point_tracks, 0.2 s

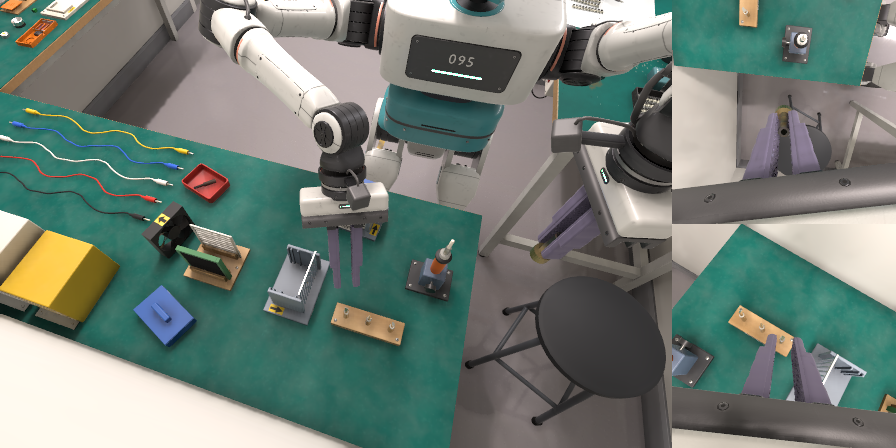R 18 93 627, 4 86 50, -100 8 -5, 20. L 298 27 502, 0 50 87, 5 -87 50, 13. Base. Camera 735, 0 -50 -87
0: (343.0, 216.1, 0.567)
1: (357.0, 276.1, 0.628)
2: (333.6, 278.1, 0.626)
10: (608.0, 193.4, 0.398)
11: (548.7, 232.3, 0.510)
12: (554.5, 253.9, 0.494)
base: (0.000, 0.000, 0.000)

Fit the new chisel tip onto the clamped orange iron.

0: (342.9, 223.6, 0.581)
1: (356.5, 281.5, 0.643)
2: (333.7, 283.6, 0.641)
10: (608.1, 193.3, 0.398)
11: (549.9, 236.2, 0.507)
12: (553.4, 249.5, 0.497)
